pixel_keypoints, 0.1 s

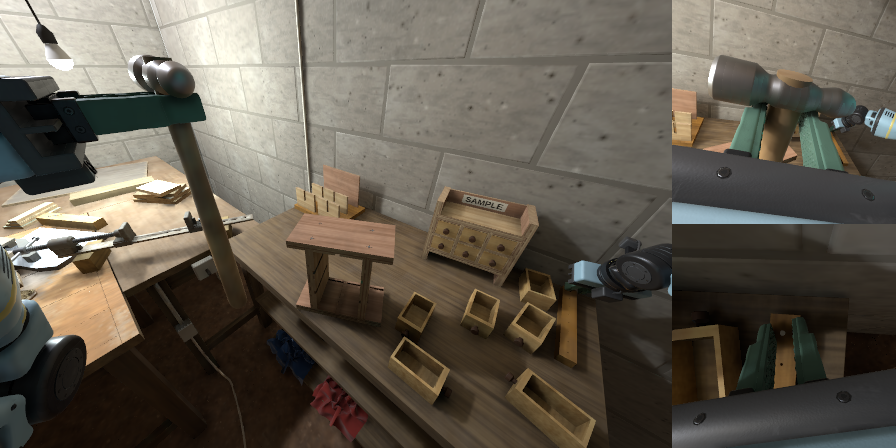R 628 167 586, 24 43 87, 90 24 -36, 16. L -138 -105 199, 75 -38 54, 66 42 -62, 29. Base. Head -4 35. Camera 1332, 0 -82 -57

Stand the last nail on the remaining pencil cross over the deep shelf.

R776578499733592495742595505 L130349496348323544342319455 B500500500 E501500
